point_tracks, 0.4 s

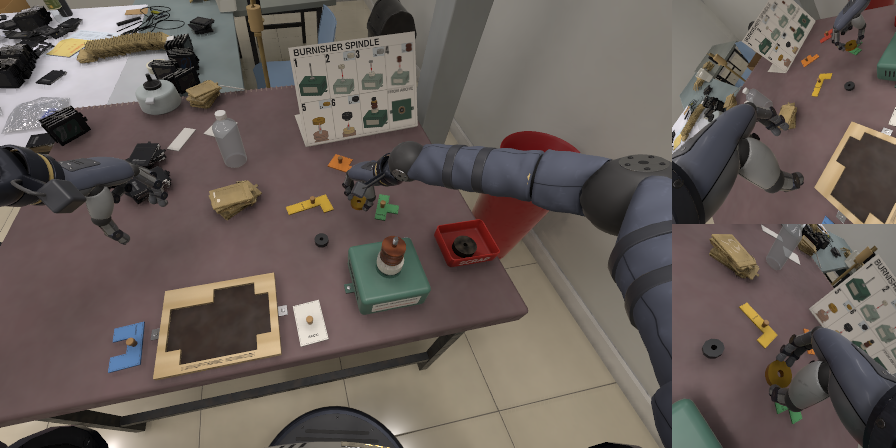R 58 -59 777, 0 59 81, -61 -64 47, 33, tips 15 23 124, 24 71 125, 6 71 125, -10 41 57, -21 40 52. L -309 -12 494, 1 60 80, -32 76 -56, 64, tips 15 -7 125, 24 -86 126, 6 -86 125, -10 -40 66, -22 -39 60. Base. Head 2 53. Camera 712, 0 -60 -80
0: (361.6, 163.2, 0.680)
1: (365.4, 206.0, 0.764)
2: (351.5, 193.0, 0.789)
3: (0.015, 0.023, 0.124)
4: (0.024, 0.071, 0.125)
5: (0.006, 0.071, 0.125)
6: (-0.010, 0.041, 0.057)
7: (-0.021, 0.040, 0.052)
10: (91.4, 157.4, 0.398)
11: (120.2, 236.5, 0.471)
12: (156.4, 196.6, 0.518)
13: (0.015, -0.007, 0.125)
14: (0.024, -0.086, 0.126)
15: (0.006, -0.086, 0.125)
16: (-0.010, -0.040, 0.066)
17: (-0.022, -0.039, 0.060)
base: (0.000, 0.000, 0.000)
head: (0.027, 0.931)

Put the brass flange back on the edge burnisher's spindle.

0: (373.7, 142.6, 0.588)
1: (374.2, 191.9, 0.675)
2: (362.5, 181.7, 0.694)
3: (0.016, 0.039, 0.120)
4: (0.023, 0.064, 0.124)
5: (0.006, 0.064, 0.123)
6: (-0.010, 0.042, 0.057)
7: (-0.021, 0.041, 0.052)
10: (91.4, 157.2, 0.398)
11: (120.2, 236.4, 0.471)
12: (156.5, 196.5, 0.518)
14: (0.024, -0.087, 0.125)
15: (0.006, -0.087, 0.125)
17: (-0.021, -0.039, 0.059)
head: (0.026, 0.929)
